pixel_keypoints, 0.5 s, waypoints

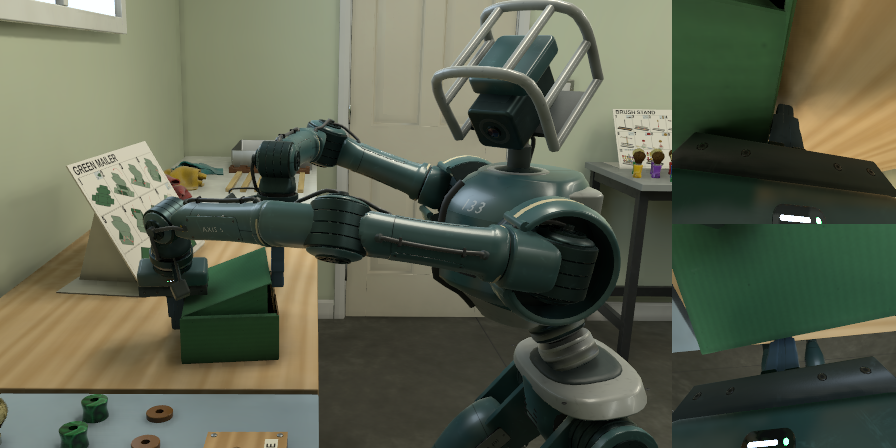R -101 96 1198, -2 97 23, -14 -23 96, 0. L -275 169 1204, -5 84 55, -99 2 -12, 0. Base. Camera 481, 2 -97 -23

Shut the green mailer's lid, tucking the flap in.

R428439494428544492428538496 L338566502335648502350647503 B500500500
